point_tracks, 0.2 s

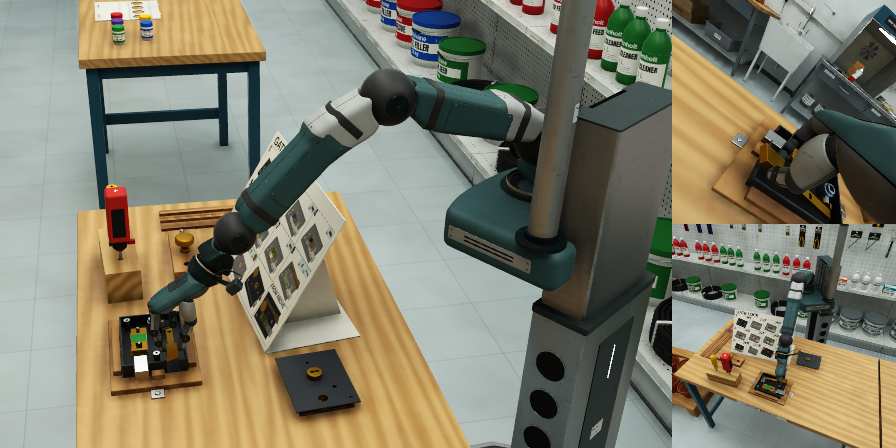R -296 217 1694, -5 92 38, -98 3 -20, 6, tips 16 33 124, 16 61 125, 6 45 63. Base. Camera 1080, 3 -87 -48
0: (169.7, 283.4, 1.648)
1: (177.9, 342.9, 1.696)
2: (163.5, 343.6, 1.691)
3: (0.016, 0.033, 0.124)
4: (0.016, 0.061, 0.125)
5: (0.006, 0.045, 0.063)
base: (0.000, 0.000, 0.000)

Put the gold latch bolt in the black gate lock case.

0: (168.7, 283.7, 1.649)
1: (176.2, 343.0, 1.697)
2: (165.0, 343.7, 1.694)
3: (0.019, 0.063, 0.110)
4: (0.022, 0.031, 0.111)
